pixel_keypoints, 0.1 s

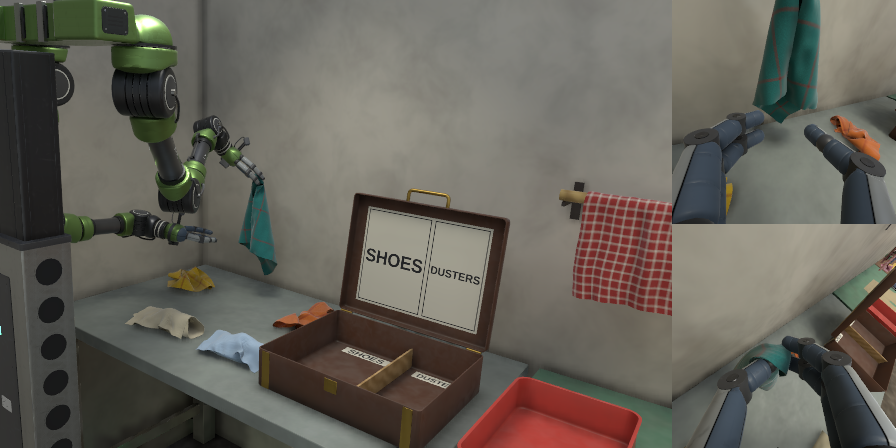R -267 -154 1992, 75 66 10, 24 -14 -96, 0, tips 0 -3 146, 12 6 148, -12 5 147. L -431 46 1988, 86 15 49, 45 23 -86, 44, tips 0 31 145, 12 -30 147, -12 -29 147. Base. Camera 1532, 5 -97 -23

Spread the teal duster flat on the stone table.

R396394502421432501422431501t500515492i500487494m500490495 L339511499377523497371515502t500500500i500500500m500500499 B500500500
